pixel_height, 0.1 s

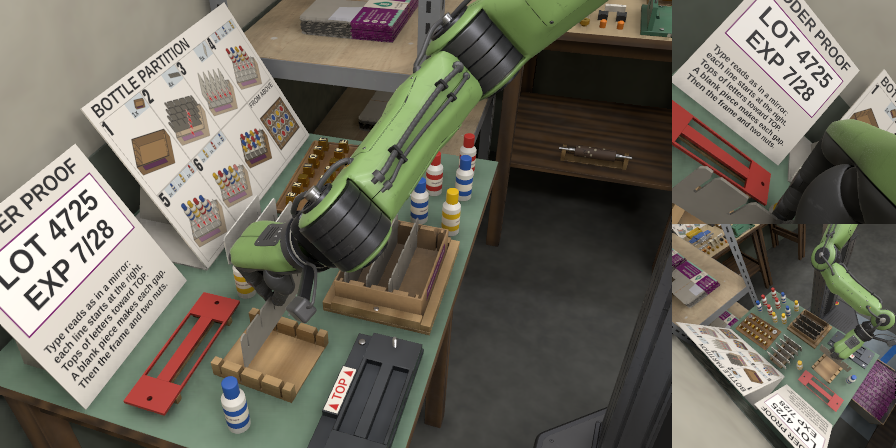R -109 561 575, 0 96 27, -86 -14 50, 0, tips 15 38 125, 17 49 125, 6 45 63, -10 43 55. Base. Camera 688, -3 62 78, 100 5 0

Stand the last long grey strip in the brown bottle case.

R281287129501500501501t502514495i501493497m500499500r500499500 B500500500
